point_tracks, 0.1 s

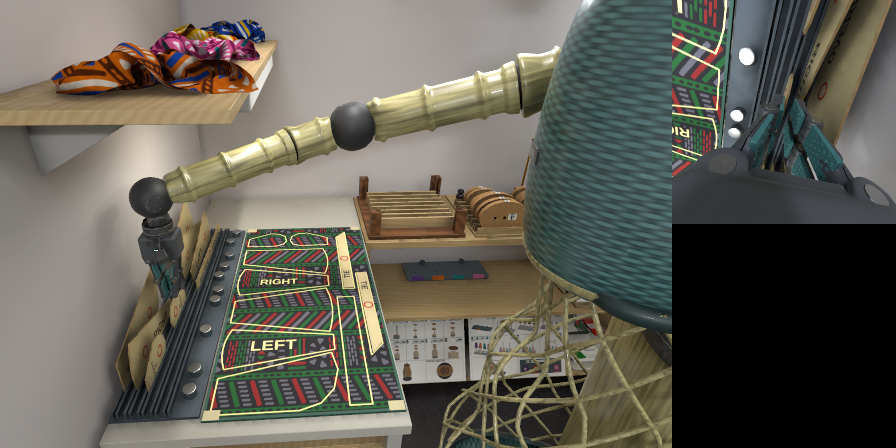R -392 148 975, -1 88 47, -100 2 -7, 12. Base. Camera 1490, 1 -88 -47
0: (160.6, 241.6, 0.919)
1: (177.0, 284.8, 0.976)
2: (163.2, 285.3, 0.974)
base: (0.000, 0.000, 0.000)

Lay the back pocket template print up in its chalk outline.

0: (161.2, 240.9, 0.921)
1: (177.5, 284.0, 0.978)
2: (163.8, 284.4, 0.976)
